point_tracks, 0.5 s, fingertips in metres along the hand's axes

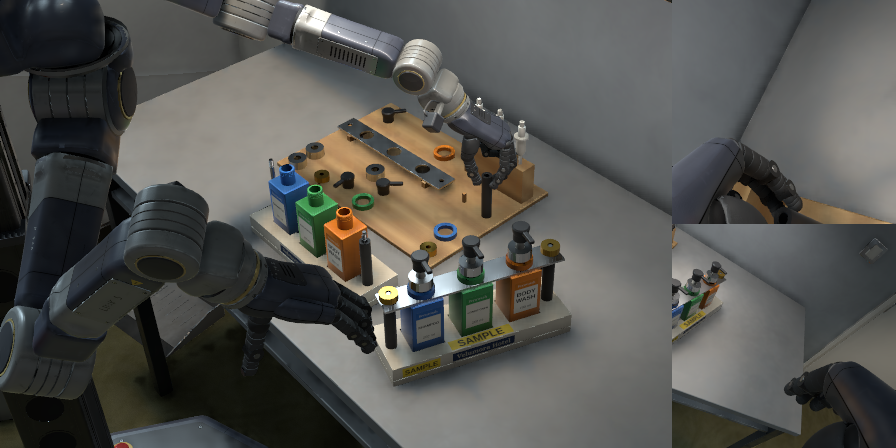R -33 127 1084, 7 77 63, 92 -29 26, 96, tips 15 -12 123, 21 106 124, 4 106 125, -13 107 122, -28 104 102. L 254 -77 1771, 7 78 63, -99 -2 13, 13, tips 15 -32 125, 24 -59 126, 7 -61 125, -10 -40 66, -22 -40 59. Base. Camera 1160, -7 -77 -63
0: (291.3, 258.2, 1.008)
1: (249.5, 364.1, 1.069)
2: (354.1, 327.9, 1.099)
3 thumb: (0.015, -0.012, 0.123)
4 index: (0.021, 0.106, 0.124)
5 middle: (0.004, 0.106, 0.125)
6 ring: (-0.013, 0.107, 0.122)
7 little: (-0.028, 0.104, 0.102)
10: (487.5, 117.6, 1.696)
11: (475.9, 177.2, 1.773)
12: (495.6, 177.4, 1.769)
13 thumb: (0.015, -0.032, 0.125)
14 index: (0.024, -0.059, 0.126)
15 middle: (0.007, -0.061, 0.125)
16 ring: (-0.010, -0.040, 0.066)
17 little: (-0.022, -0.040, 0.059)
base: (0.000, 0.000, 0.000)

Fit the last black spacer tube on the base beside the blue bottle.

0: (291.6, 258.4, 1.008)
1: (249.7, 364.3, 1.069)
2: (354.4, 328.0, 1.099)
10: (476.1, 93.6, 1.669)
11: (469.0, 155.1, 1.746)
12: (481.0, 156.0, 1.741)
13 thumb: (0.016, -0.043, 0.121)
14 index: (0.023, -0.056, 0.124)
15 middle: (0.007, -0.056, 0.123)
16 ring: (-0.010, -0.040, 0.061)
17 little: (-0.021, -0.041, 0.056)
